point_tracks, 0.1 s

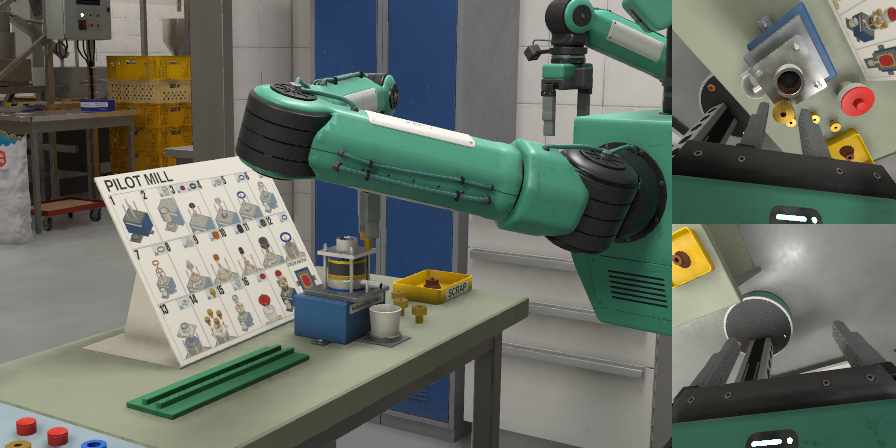R 440 -184 1856, 1 99 17, 69 -13 71, 110. L 52 7 1540, 0 98 17, -21 -17 96, 36. Camera 440, 0 -99 -17
0: (567.0, 63.1, 1.836)
1: (546.9, 128.7, 1.810)
2: (582.3, 124.7, 1.903)
10: (367.9, 151.8, 1.519)
11: (363.6, 224.4, 1.567)
12: (372.2, 230.4, 1.513)

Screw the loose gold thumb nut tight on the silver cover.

0: (567.1, 63.0, 1.836)
1: (546.9, 128.7, 1.810)
2: (582.4, 124.7, 1.902)
10: (367.4, 151.7, 1.519)
11: (367.2, 226.1, 1.550)
12: (367.6, 228.3, 1.530)
